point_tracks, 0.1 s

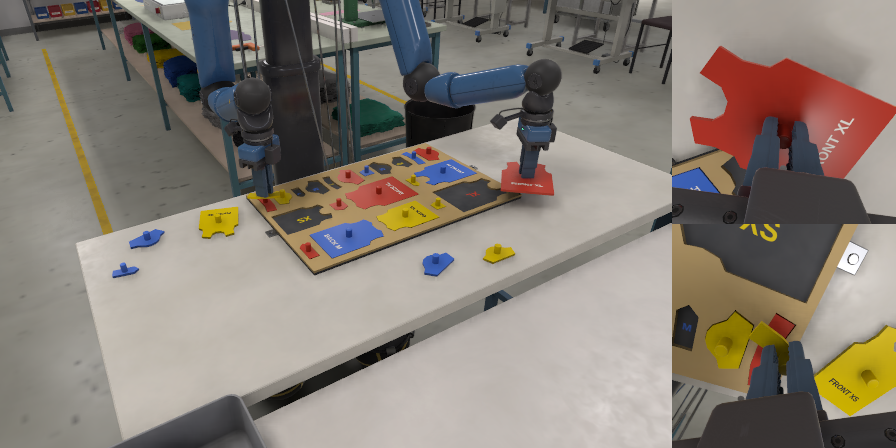R -166 -80 1208, 4 84 53, -47 49 -74, 11. L 453 -126 1231, 4 85 53, -6 53 -84, 13. Base. Camera 630, -4 -85 -53
0: (257.6, 140.7, 1.144)
1: (267.2, 185.8, 1.219)
2: (259.7, 191.5, 1.196)
10: (533.9, 122.0, 1.167)
11: (527.6, 173.2, 1.217)
12: (524.2, 167.0, 1.245)
base: (0.000, 0.000, 0.000)

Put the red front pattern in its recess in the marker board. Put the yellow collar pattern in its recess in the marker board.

0: (268.5, 137.0, 1.158)
1: (276.9, 182.8, 1.229)
2: (271.1, 186.2, 1.215)
10: (525.8, 122.4, 1.166)
11: (518.6, 172.3, 1.222)
12: (517.6, 168.5, 1.238)
